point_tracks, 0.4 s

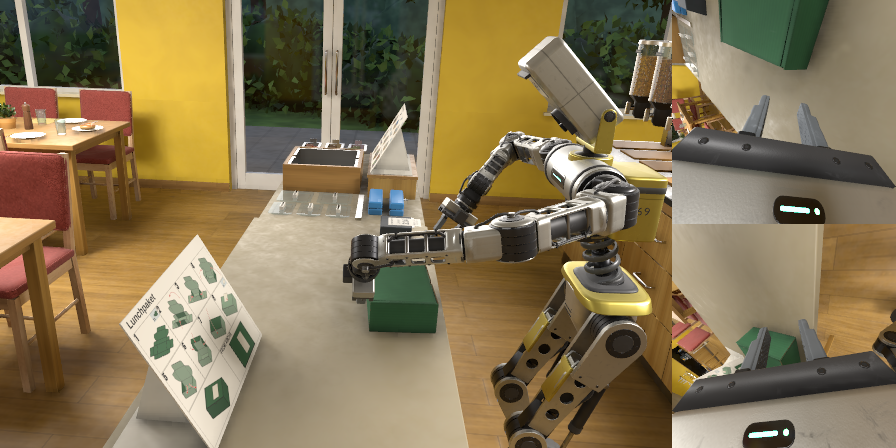R 321 48 1791, -57 81 14, 82 54 20, 40. L 59 155 1354, -1 47 88, -3 88 -47, 40. Base. Camera 762, 3 -94 -34
0: (461.4, 207.1, 1.774)
1: (430.7, 233.2, 1.785)
2: (445.8, 243.6, 1.797)
10: (362.8, 268.5, 1.248)
11: (360.1, 301.0, 1.340)
12: (360.3, 277.1, 1.368)
base: (0.000, 0.000, 0.000)

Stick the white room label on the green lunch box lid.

0: (468.5, 209.0, 1.830)
1: (433.8, 226.1, 1.826)
2: (444.7, 240.0, 1.842)
10: (362.8, 268.5, 1.248)
11: (360.1, 301.0, 1.340)
12: (360.3, 277.2, 1.368)
